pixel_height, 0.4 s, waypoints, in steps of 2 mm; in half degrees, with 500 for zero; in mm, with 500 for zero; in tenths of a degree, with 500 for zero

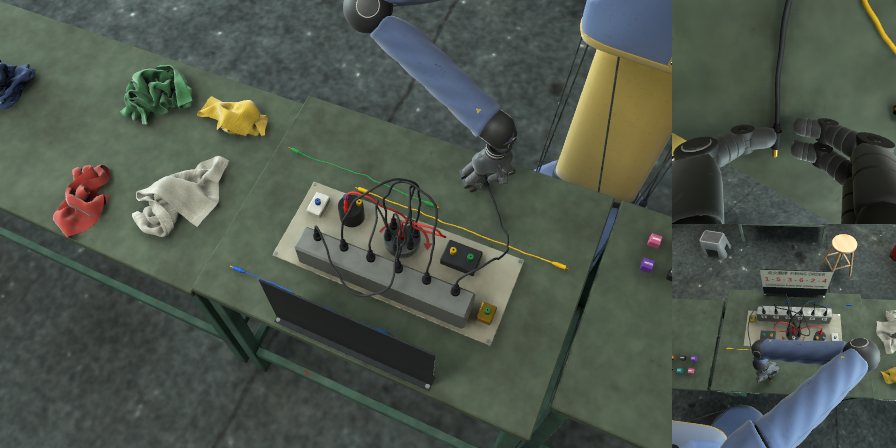R 273 1741 1042, -7 100 5, -97 -5 -22, 17, tips 0 -21 159, 15 19 160, -15 19 160. Base. Camera 2623, -8 88 47, 100 9 0

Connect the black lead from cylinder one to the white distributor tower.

R485182438501503500499t500500500i500501500m500500500
